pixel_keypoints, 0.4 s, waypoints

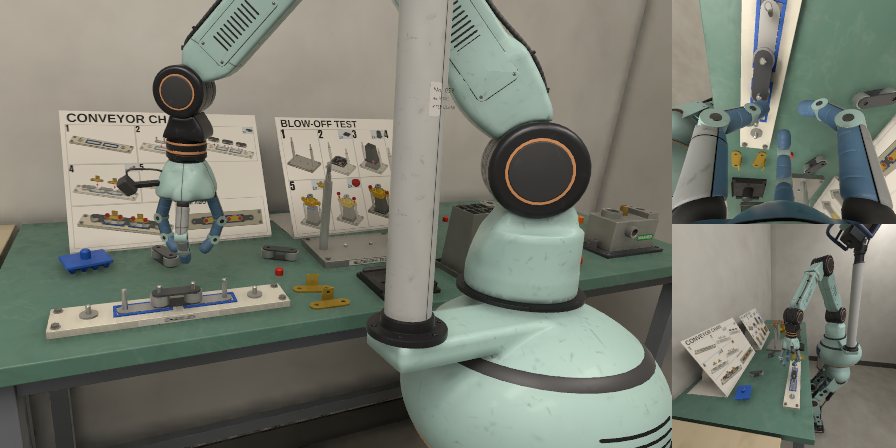R -242 39 795, -9 93 35, -10 -36 93, 38, tips 0 -27 146, 23 13 146, -23 13 146. Base. Camera 394, 7 -95 -31

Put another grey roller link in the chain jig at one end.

R340409569349517572334501556t500500500i500500500m500500500 B500500500
